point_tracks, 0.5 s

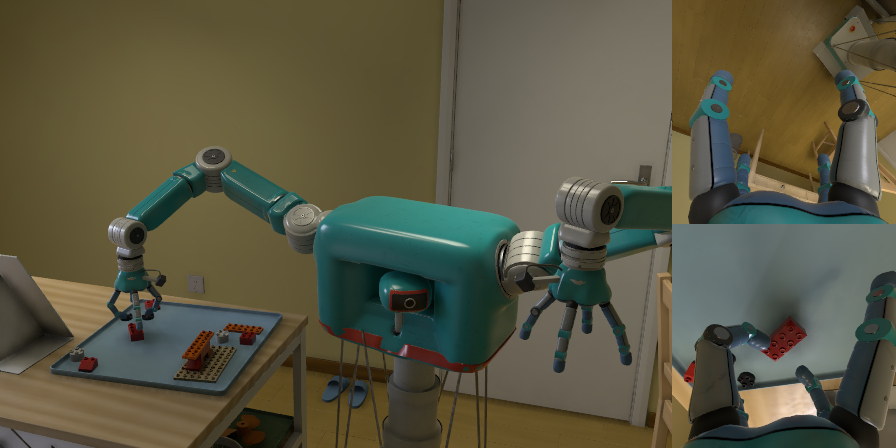R -490 226 1739, 2 96 29, -94 11 -32, 42, tips 0 -27 111, 96 0 108, 0 28 111, -92 0 112. L 349 177 1039, 0 96 29, -84 -16 53, 126, tips 0 73 123, 73 0 123, 0 -73 123, -73 0 123. Base. Camera 779, 0 -96 -29
0: (130.6, 269.2, 1.705)
1: (148.4, 313.1, 1.749)
2: (122.5, 317.0, 1.729)
3: (0.000, -0.027, 0.111)
4: (0.096, 0.000, 0.108)
5: (0.000, 0.028, 0.111)
6: (-0.092, 0.000, 0.112)
10: (581.2, 267.0, 1.005)
11: (524.3, 331.8, 1.078)
12: (625.2, 356.6, 1.001)
13: (0.000, 0.073, 0.123)
14: (0.073, 0.000, 0.123)
15: (0.000, -0.073, 0.123)
16: (-0.073, 0.000, 0.123)
base: (0.000, 0.000, 0.000)

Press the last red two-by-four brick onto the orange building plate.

0: (128.7, 270.2, 1.713)
1: (146.0, 313.9, 1.758)
2: (120.2, 317.8, 1.737)
4: (0.097, 0.000, 0.108)
5: (0.000, 0.027, 0.111)
6: (-0.096, 0.000, 0.108)
10: (581.2, 267.2, 1.004)
11: (524.3, 332.0, 1.078)
12: (625.3, 356.9, 1.001)
